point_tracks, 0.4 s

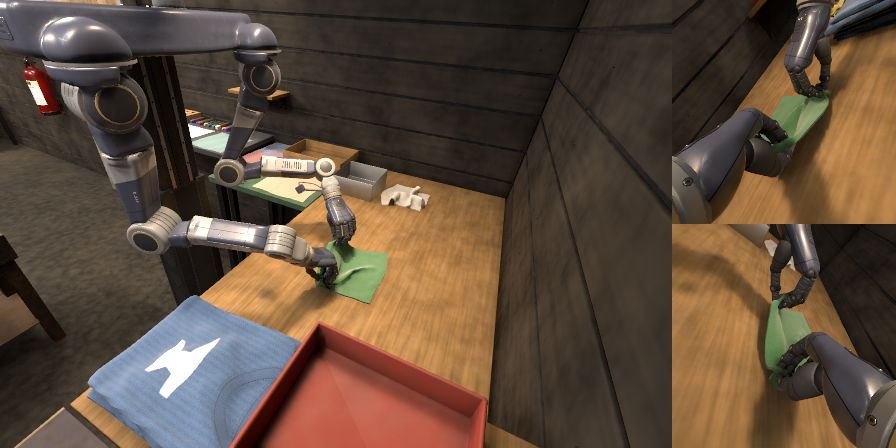R -49 155 900, 2 80 60, 76 -41 51, 3, tips 15 42 122, 21 59 125, 4 61 125, -13 54 122, -28 56 109. L 4 55 1007, 1 90 44, -46 -39 80, 2, tips 16 -43 121, 20 -60 125, 4 -60 125, -12 -55 122, -28 -57 110. Base. Camera 1469, 5 -83 -55
0: (316.2, 245.0, 0.827)
1: (315.3, 277.6, 0.894)
2: (321.4, 273.7, 0.906)
3: (0.015, 0.042, 0.122)
4: (0.021, 0.059, 0.125)
5: (0.004, 0.061, 0.125)
6: (-0.013, 0.054, 0.122)
7: (-0.028, 0.056, 0.109)
10: (335.9, 206.2, 0.953)
11: (334.8, 238.2, 1.016)
12: (337.9, 241.2, 0.998)
13: (0.016, -0.043, 0.121)
14: (0.020, -0.060, 0.125)
15: (0.004, -0.060, 0.125)
16: (-0.012, -0.055, 0.122)
17: (-0.028, -0.057, 0.110)
base: (0.000, 0.000, 0.000)

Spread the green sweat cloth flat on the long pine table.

0: (313.5, 247.1, 0.840)
1: (312.2, 279.3, 0.905)
2: (317.3, 276.0, 0.916)
3: (0.017, 0.053, 0.118)
4: (0.020, 0.049, 0.121)
5: (0.004, 0.055, 0.123)
7: (-0.028, 0.057, 0.109)
10: (327.6, 212.1, 0.978)
11: (326.7, 242.6, 1.042)
12: (329.3, 245.4, 1.026)
13: (0.017, -0.053, 0.117)
14: (0.020, -0.050, 0.122)
15: (0.005, -0.056, 0.123)
